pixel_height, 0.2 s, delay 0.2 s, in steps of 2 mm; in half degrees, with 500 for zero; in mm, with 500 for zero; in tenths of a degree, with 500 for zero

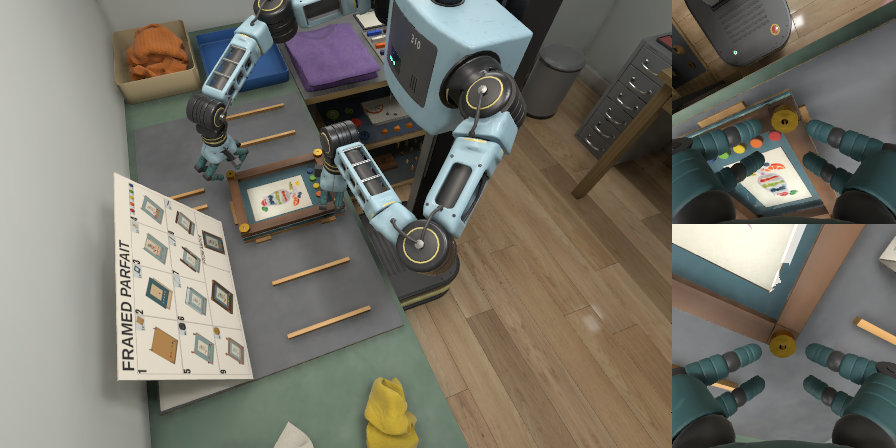R -311 793 687, -7 100 7, -70 0 -71, 38, tips 19 -27 112, 19 27 111, -19 27 111, -19 -27 111. L -16 792 587, -9 100 1, -10 0 -100, 38, tips 19 27 111, 19 -27 112, -19 -27 111, -19 27 111. Base. Camera 1636, 0 84 54, 100 1 0

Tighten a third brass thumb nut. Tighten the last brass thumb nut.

R226172418500502500477t500511498i500489498m500489498r500511498 L330200418500502500476t500489498i500512498m500511498r500489498 B500500500
